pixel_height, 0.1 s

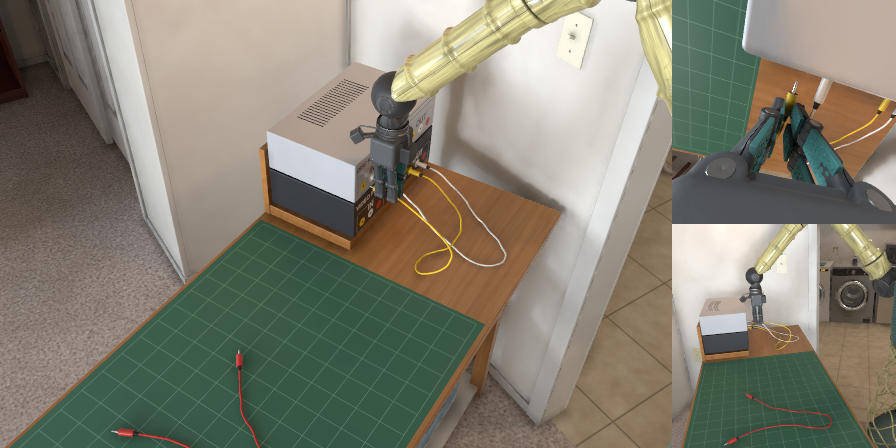R 108 927 1113, 1 100 0, 55 -1 83, 10. Camera 1105, 0 68 74, 100 0 0

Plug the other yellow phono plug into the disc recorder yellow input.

R388189178500500500490
